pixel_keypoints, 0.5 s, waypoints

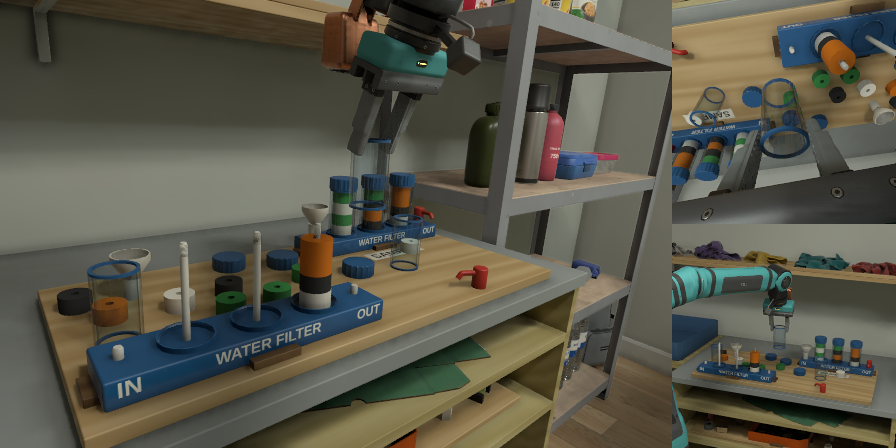R 46 -100 543, -30 82 49, -73 14 -67, 47. Camera 267, 5 -97 -25

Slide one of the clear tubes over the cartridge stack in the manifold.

R525201341507374362466375353
